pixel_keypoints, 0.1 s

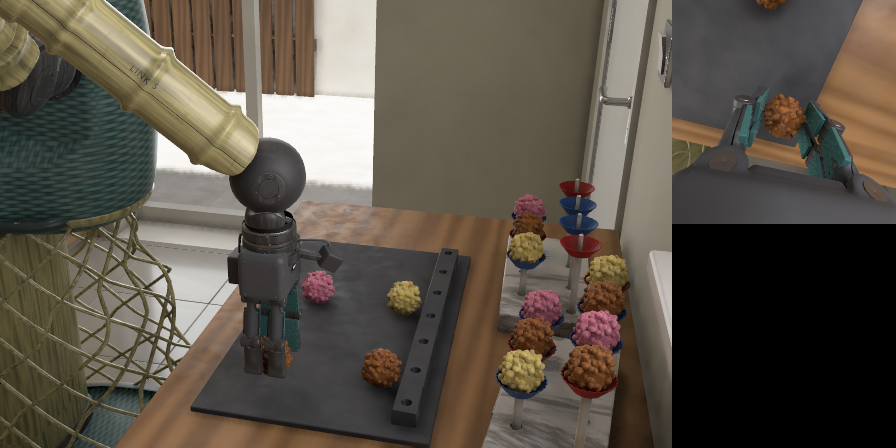R -78 156 1025, 0 91 41, -23 39 -89, 49. Base. Camera 627, 0 -92 -40

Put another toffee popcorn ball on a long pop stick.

R468523518476631515462669520 B500500500
